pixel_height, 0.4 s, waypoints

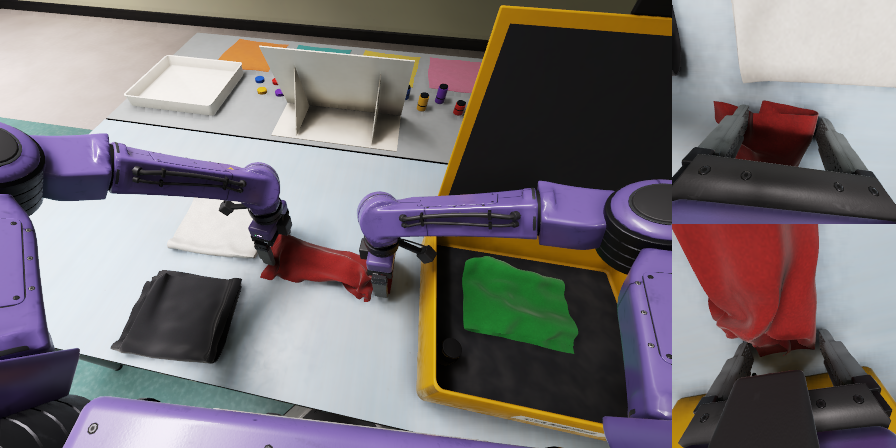R 111 621 304, 16 99 -4, 25 0 97, 85. L -145 623 384, 0 100 0, 30 0 95, 84. Base. Head 6 54. Camera 643, 0 81 58, 100 0 0

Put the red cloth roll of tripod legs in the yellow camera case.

R383274014 L276245014 B500500500
